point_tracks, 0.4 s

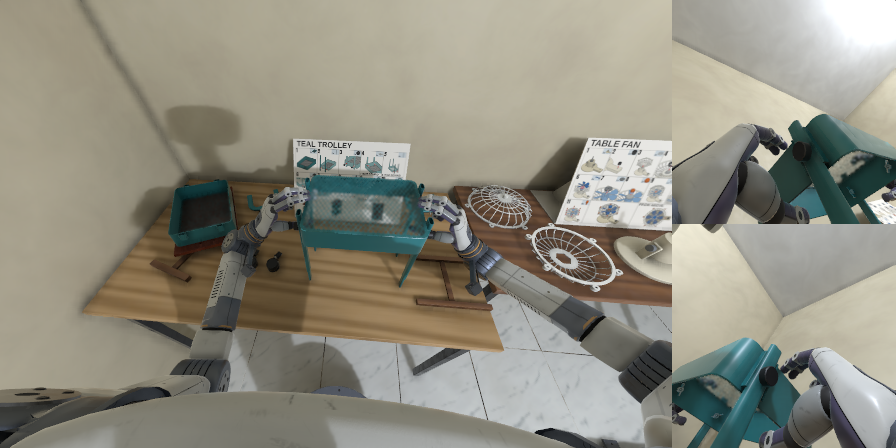R 203 -18 551, -91 -32 27, 0 -65 -76, 79, tips 15 0 124, 24 93 125, 6 94 126, -10 40 66, -22 39 60. L -75 -37 567, 97 -20 17, 0 65 76, 79, tips 15 0 124, 24 -93 126, 7 -94 125, -10 -40 66, -21 -39 60. Base. Head 5 49. Camera 678, 0 -65 -76
0: (469.9, 231.7, 0.519)
1: (412.4, 228.3, 0.589)
2: (423.7, 201.2, 0.514)
3: (0.015, 0.000, 0.124)
4: (0.024, 0.093, 0.125)
5: (0.006, 0.094, 0.126)
6: (-0.010, 0.040, 0.066)
7: (-0.022, 0.039, 0.060)
10: (256.8, 217.8, 0.547)
11: (307.2, 221.3, 0.604)
12: (303.3, 194.0, 0.529)
13: (0.015, 0.000, 0.124)
14: (0.024, -0.093, 0.126)
15: (0.007, -0.094, 0.125)
16: (-0.010, -0.040, 0.066)
17: (-0.021, -0.039, 0.060)
base: (0.000, 0.000, 0.000)
head: (0.082, 0.859)

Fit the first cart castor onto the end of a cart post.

0: (484.6, 236.4, 0.510)
1: (424.5, 232.4, 0.581)
2: (437.8, 205.4, 0.505)
3: (0.015, -0.001, 0.124)
4: (0.024, 0.094, 0.125)
7: (-0.021, 0.039, 0.060)
10: (243.3, 220.3, 0.541)
11: (295.5, 223.7, 0.599)
12: (289.9, 196.2, 0.524)
13: (0.016, 0.000, 0.124)
15: (0.006, -0.094, 0.125)
head: (0.083, 0.859)
